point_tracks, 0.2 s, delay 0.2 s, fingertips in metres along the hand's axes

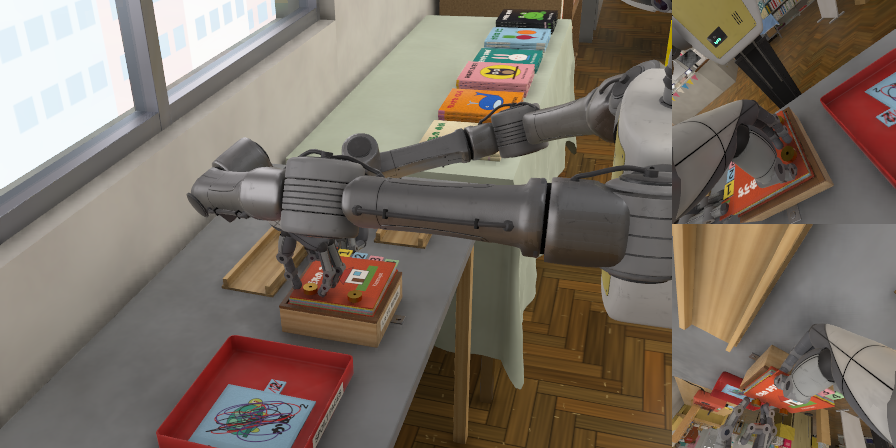R -12 49 1499, -33 44 -83, 18 90 41, 0, tips 18 44 132, 18 57 133, 7 48 68, -11 46 60. L -44 103 1358, 5 88 47, -95 -10 29, 33, tips 15 -26 134, 26 -75 135, 7 -75 136, -11 -44 71. Base. Camera 816, -5 -88 -47
0: (349.0, 221.1, 1.599)
1: (327.9, 244.3, 1.495)
2: (329.8, 253.6, 1.503)
3 thumb: (0.018, 0.044, 0.132)
4 index: (0.018, 0.057, 0.133)
5 middle: (0.007, 0.048, 0.068)
6 ring: (-0.011, 0.046, 0.060)
10: (304.5, 221.2, 1.302)
11: (294.9, 281.1, 1.366)
12: (323.7, 284.8, 1.350)
13 thumb: (0.015, -0.026, 0.134)
14 index: (0.026, -0.075, 0.135)
15 middle: (0.007, -0.075, 0.136)
16 ring: (-0.011, -0.044, 0.071)
base: (0.000, 0.000, 0.000)

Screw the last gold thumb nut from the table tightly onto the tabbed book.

0: (349.0, 221.0, 1.599)
1: (328.0, 244.1, 1.495)
2: (329.9, 253.5, 1.503)
3 thumb: (0.026, 0.076, 0.114)
4 index: (0.023, 0.033, 0.120)
6 ring: (-0.011, 0.046, 0.061)
10: (304.0, 221.6, 1.301)
11: (297.1, 289.1, 1.343)
12: (321.1, 277.4, 1.372)
13 thumb: (0.015, -0.027, 0.134)
16 ring: (-0.011, -0.044, 0.070)
